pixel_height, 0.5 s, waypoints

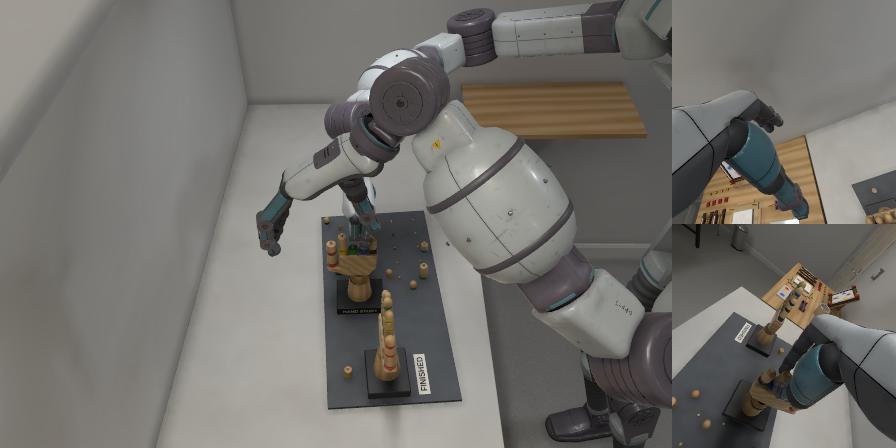R 5 996 986, -1 100 0, -2 0 -100, 4, tips 21 41 153, 24 75 155, 9 55 79. L -53 645 655, 0 100 0, 99 0 13, 119, tips 22 14 152, 30 -130 154, 6 -130 154. Base. Camera 1215, -4 69 72, 100 5 0

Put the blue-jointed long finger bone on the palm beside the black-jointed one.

R362237218500500500502t500499501i500501500m500500500 L322230569500500502500
